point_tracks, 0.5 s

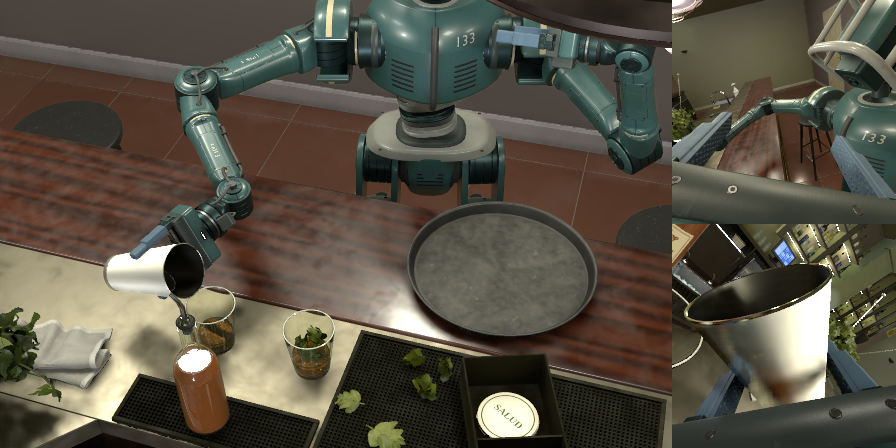R -314 83 1580, -63 62 -46, -41 -78 -47, 80. L 308 -330 1614, -90 -20 38, 42 -24 87, 110. Camera 1260, -4 -73 -68
0: (200.1, 228.2, 1.636)
1: (165.3, 293.5, 1.604)
2: (135.7, 249.5, 1.557)
10: (581.1, 42.2, 1.568)
11: (521.0, 31.1, 1.670)
12: (502.1, 35.9, 1.557)

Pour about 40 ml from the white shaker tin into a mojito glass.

0: (203.1, 229.4, 1.640)
1: (164.0, 291.0, 1.606)
2: (142.0, 251.7, 1.557)
10: (581.3, 42.0, 1.568)
11: (521.2, 30.9, 1.671)
12: (502.4, 35.6, 1.557)
